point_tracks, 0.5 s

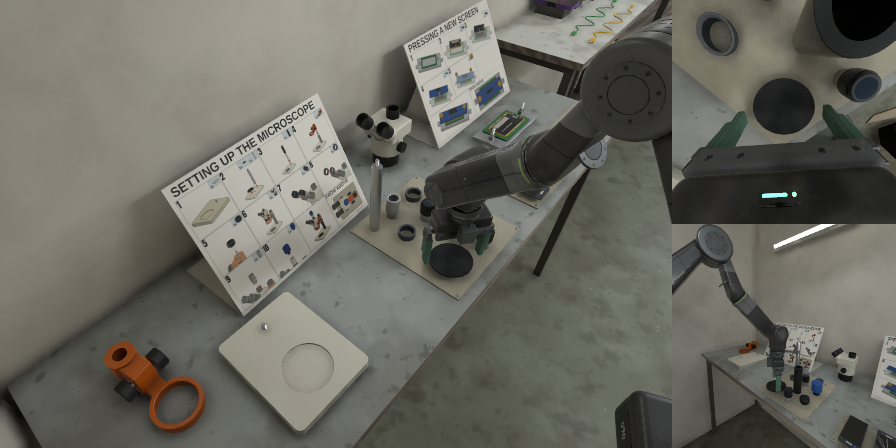R 251 62 962, 3 70 71, 98 -15 10, 110. Base. Camera 1564, -3 -70 -72
0: (461.5, 211.9, 0.876)
1: (422.8, 256.7, 0.955)
2: (480.6, 247.2, 0.968)
base: (0.000, 0.000, 0.000)

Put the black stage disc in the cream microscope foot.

0: (460.7, 216.6, 0.884)
1: (431.3, 259.1, 0.965)
2: (470.9, 252.6, 0.975)
